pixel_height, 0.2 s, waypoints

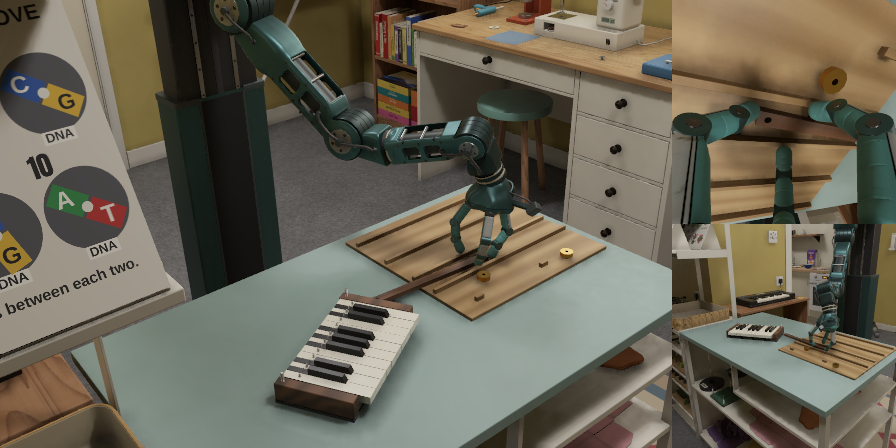R 237 803 1352, -22 96 -16, -88 -26 -39, 55, tips 0 -36 153, 31 18 152, -31 18 152. Base. Camera 836, -3 47 88, 100 6 0

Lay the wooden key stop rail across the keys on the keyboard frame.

R474253032500500500501t500499499i500500500m500500500 B500500500
